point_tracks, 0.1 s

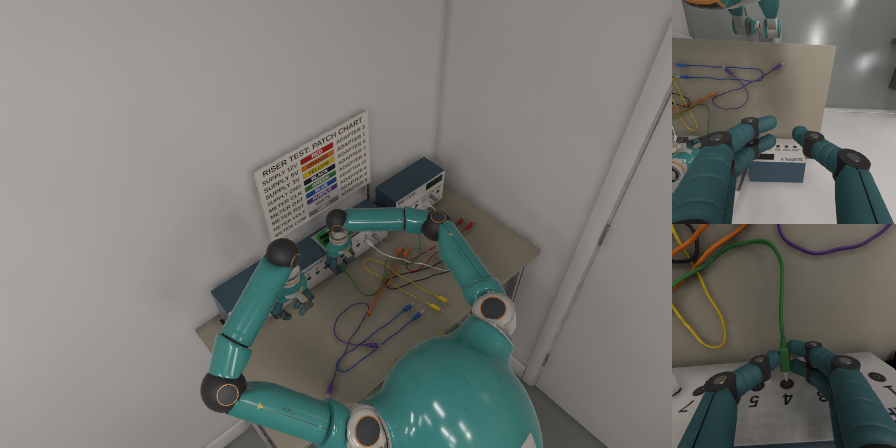R 18 144 1752, 6 66 75, -80 48 -36, 6, tips 0 -11 145, 12 11 147, -12 12 146. L -105 217 1286, 4 65 76, -79 49 -38, 16, tips 0 18 146, 12 -16 146, -12 -16 146. Base. Camera 2305, -8 -67 -74
0: (338.3, 243.2, 1.663)
1: (343.2, 263.7, 1.757)
2: (337.2, 267.5, 1.748)
3: (0.000, -0.011, 0.145)
4: (0.012, 0.011, 0.147)
5: (-0.012, 0.012, 0.146)
10: (287.6, 283.5, 1.194)
11: (286.8, 314.4, 1.279)
12: (298.7, 306.3, 1.292)
13: (0.000, 0.018, 0.146)
14: (0.012, -0.016, 0.146)
15: (-0.012, -0.016, 0.146)
base: (0.000, 0.000, 0.000)

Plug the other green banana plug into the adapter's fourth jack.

0: (337.2, 242.0, 1.665)
1: (341.4, 262.9, 1.759)
2: (336.7, 265.8, 1.751)
3: (0.000, 0.014, 0.131)
4: (0.012, -0.012, 0.135)
5: (-0.012, -0.008, 0.136)
10: (287.5, 283.5, 1.194)
11: (286.7, 314.4, 1.279)
12: (298.6, 306.3, 1.293)
13: (0.000, 0.017, 0.145)
14: (0.012, -0.016, 0.147)
15: (-0.012, -0.016, 0.147)
